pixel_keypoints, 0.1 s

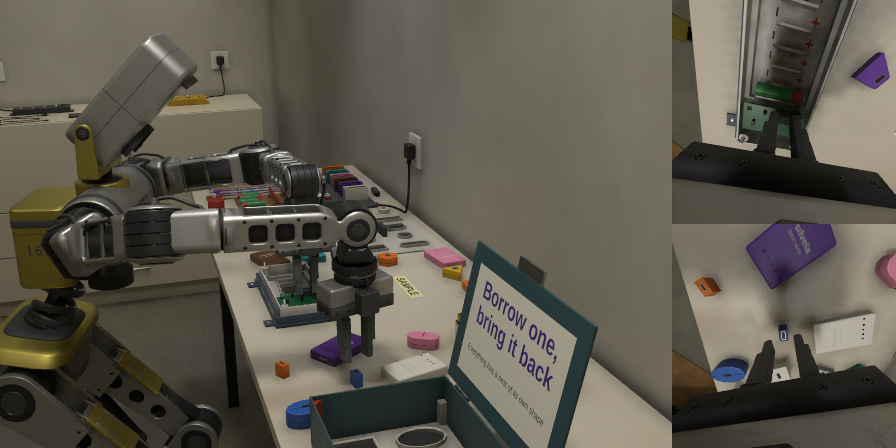R 32 198 1255, 3 95 30, 86 -17 47, 28. L -57 120 1540, 3 95 30, 97 -10 24, 17. Base. Camera 1430, -3 -95 -30

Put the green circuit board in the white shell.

R518581500 L467511502475598501464600503
